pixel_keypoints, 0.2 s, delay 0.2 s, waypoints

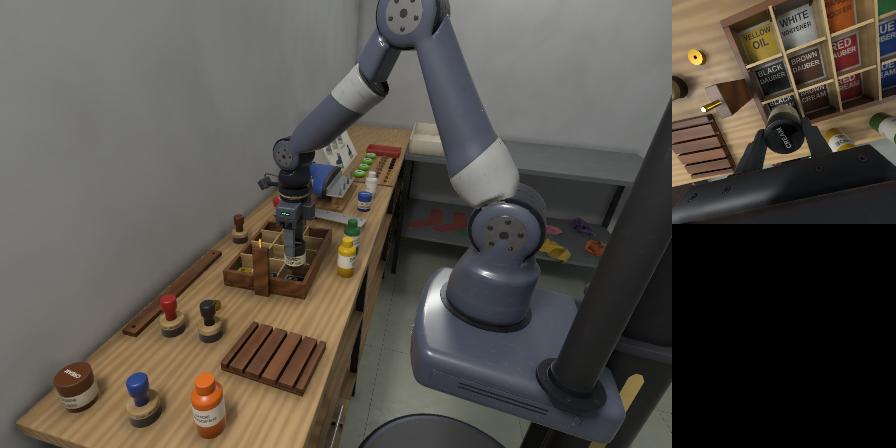R -98 50 877, -5 89 45, 24 -42 87, 49. Base. Camera 564, 5 -89 -45

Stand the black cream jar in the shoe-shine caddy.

R458463501453542507462524497 B500500500
